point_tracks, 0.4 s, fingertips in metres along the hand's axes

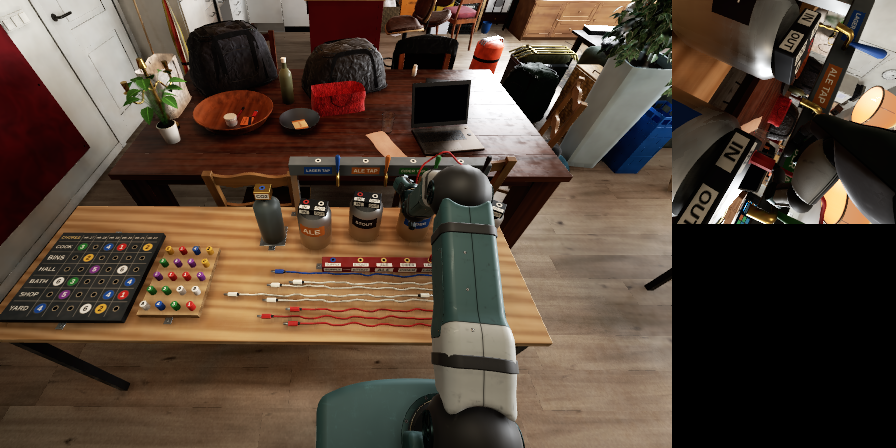R 278 -142 1062, 65 -25 71, -71 -54 46, 12, tips 17 27 107, 17 65 108, 7 44 70. Base. Camera 949, 0 -65 -76
0: (396.2, 188.4, 0.976)
1: (417.2, 185.0, 1.054)
2: (409.7, 180.7, 1.069)
3 thumb: (0.017, 0.027, 0.107)
4 index: (0.017, 0.065, 0.108)
5 middle: (0.007, 0.044, 0.070)
base: (0.000, 0.000, 0.000)

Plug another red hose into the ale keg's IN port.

0: (395.9, 189.5, 0.969)
1: (417.5, 186.2, 1.046)
2: (409.3, 181.4, 1.063)
3 thumb: (0.017, 0.026, 0.106)
4 index: (0.017, 0.068, 0.108)
5 middle: (0.007, 0.043, 0.074)
